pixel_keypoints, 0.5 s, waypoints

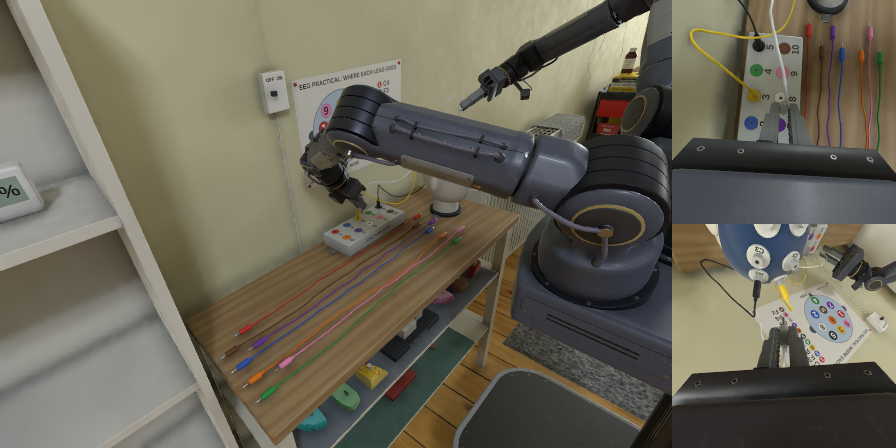R 400 -370 1058, -79 56 24, -32 -5 -95, 11. L 70 -58 990, 52 46 72, 67 30 -67, 10. Base. Camera 577, -9 -86 -50

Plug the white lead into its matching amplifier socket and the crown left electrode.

R668330525631358519632355529 L509452538533480540528477533
